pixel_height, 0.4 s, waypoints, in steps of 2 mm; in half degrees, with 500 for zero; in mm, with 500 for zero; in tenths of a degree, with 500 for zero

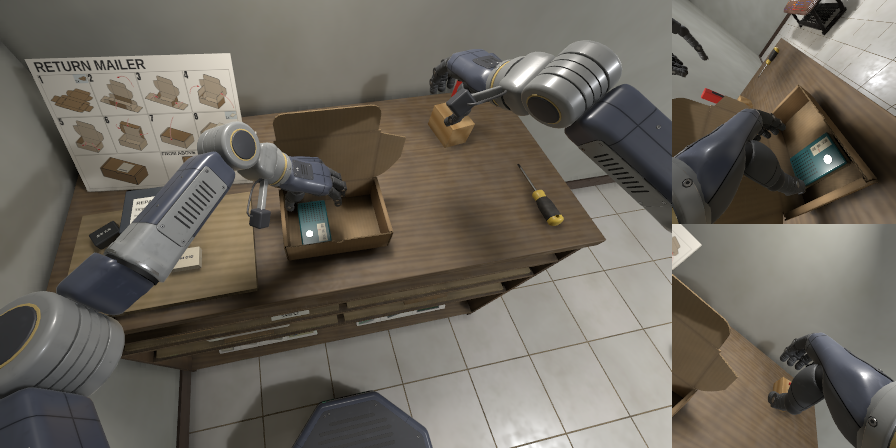R 204 367 467, -5 94 34, -28 -34 90, 52, tips 15 14 124, 21 80 125, 4 81 125, -12 81 122, -28 83 109. L -36 533 356, -1 98 18, -99 2 -17, 86, tips 15 3 125, 21 -97 126, 4 -98 126, -13 -98 122, -27 -94 107. Base. Camera 1473, 2 87 50, 100 -2 0

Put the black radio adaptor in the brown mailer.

R443102553500500500499t500500500i500500500r500500500l500500500 L292220471500462500483t500484501i499507501m500504500r500504500l499499500 B500500500
